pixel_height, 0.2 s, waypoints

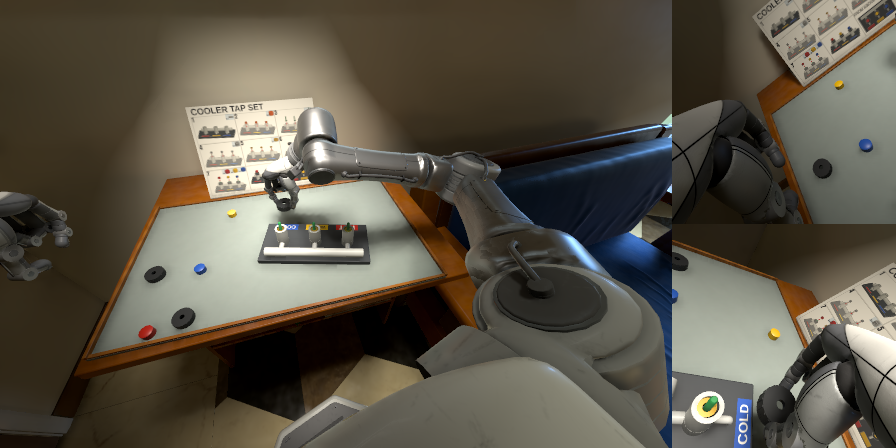R -142 389 482, 0 100 1, -89 -1 45, 21, tips 14 25 134, 17 77 135, 7 48 68, -11 47 60. L -437 281 215, 0 100 0, 24 0 -97, 15, tips 16 -28 122, 18 -73 123, 7 -47 80, -11 -44 71. Base. Camera 507, 0 70 71, 100 0 0

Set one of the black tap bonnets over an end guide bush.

R278207133499486500485t501517496i502484496m500500500r500499500 L054255226500500500501t500500500i500500500m500500500r500500500 B500500500
